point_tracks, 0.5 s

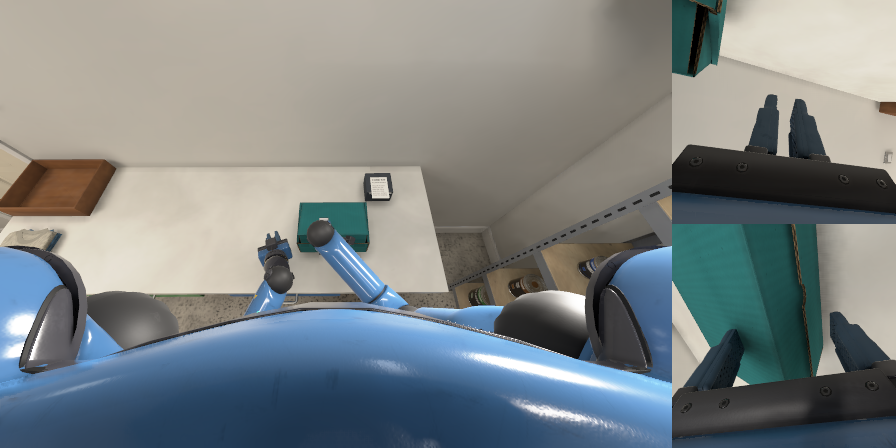R -42 47 830, 0 9 100, 0 100 -9, 94. L -220 46 786, -30 -47 83, -94 31 -16, 17. Base. Head 0 63. Camera 897, 0 -46 -89
0: (321.9, 234.5, 0.710)
1: (323.8, 220.5, 0.835)
2: (323.7, 251.3, 0.824)
10: (274.9, 256.2, 0.686)
11: (267.2, 237.7, 0.783)
12: (277.5, 234.3, 0.788)
base: (0.000, 0.000, 0.000)
head: (0.000, 1.098)

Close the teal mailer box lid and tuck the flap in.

0: (322.0, 234.8, 0.719)
1: (323.9, 223.3, 0.847)
2: (323.7, 253.6, 0.829)
10: (274.8, 256.2, 0.686)
11: (267.1, 237.7, 0.783)
12: (277.6, 234.3, 0.789)
